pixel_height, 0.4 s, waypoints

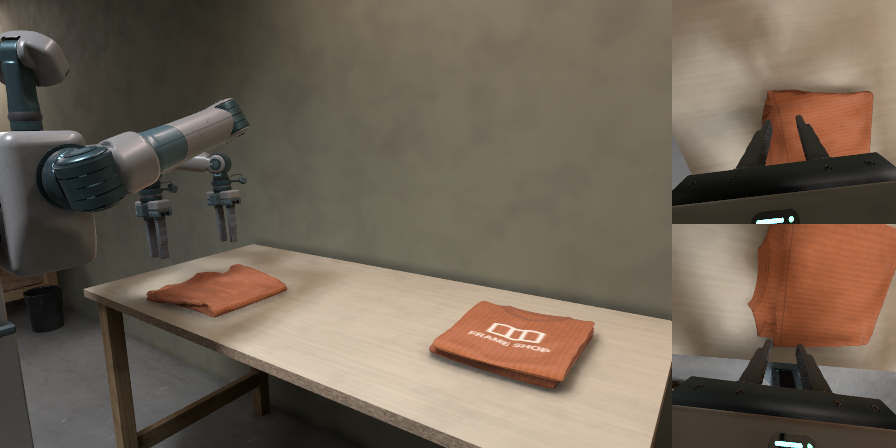R -553 360 1439, 6 100 -5, 77 -8 -63, 45. L -386 361 1644, 7 100 -5, 77 -9 -63, 45. Base. Camera 503, -1 19 98, 100 3 0

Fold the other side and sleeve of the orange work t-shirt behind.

R154290030500500498500 L224270030506500508500 B500500500
